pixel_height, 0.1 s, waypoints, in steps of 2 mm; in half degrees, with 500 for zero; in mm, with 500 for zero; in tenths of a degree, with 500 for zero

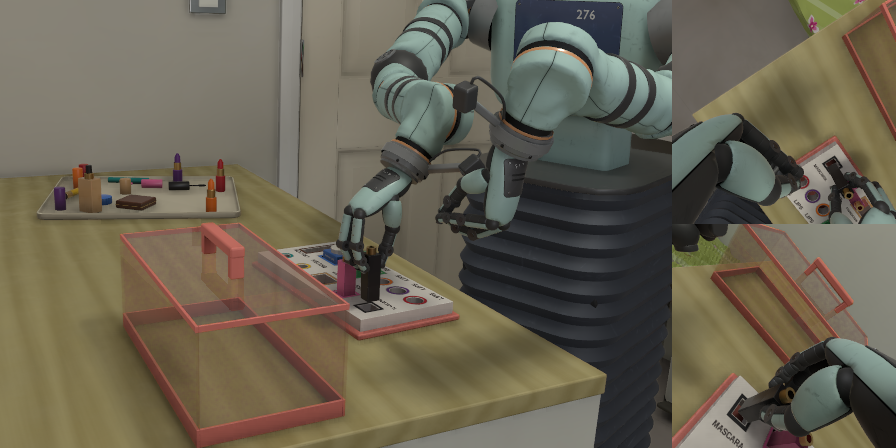R 53 310 941, 0 100 0, -86 0 -51, 14, tips 13 25 105, 20 52 105, 5 51 106. L 131 229 862, -59 48 65, -33 -88 35, 0, tips 10 -34 103, 18 -39 104, 3 -41 105. Base. Camera 1195, 1 27 96, 100 -4 0

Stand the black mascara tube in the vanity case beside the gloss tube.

R369261442500498501487t500508498i499496499m500495498 L446216483499501500500t500498499i500499500m500501499 B500500500
